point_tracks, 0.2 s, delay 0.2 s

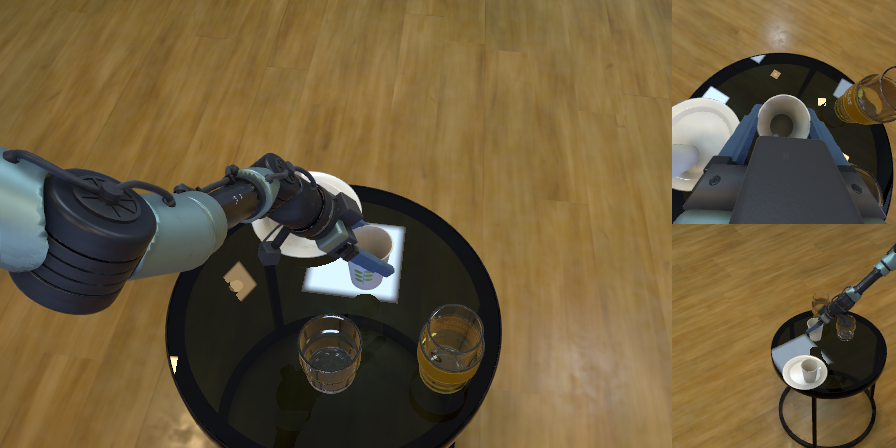R 58 37 914, 57 33 75, 33 75 -58, 63. Camera 1336, -1 -61 -79
0: (326.4, 220.7, 0.824)
1: (364.6, 226.9, 0.938)
2: (385.5, 271.2, 0.890)

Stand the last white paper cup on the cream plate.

0: (323.1, 212.8, 0.829)
1: (361.6, 220.0, 0.943)
2: (382.2, 263.6, 0.894)
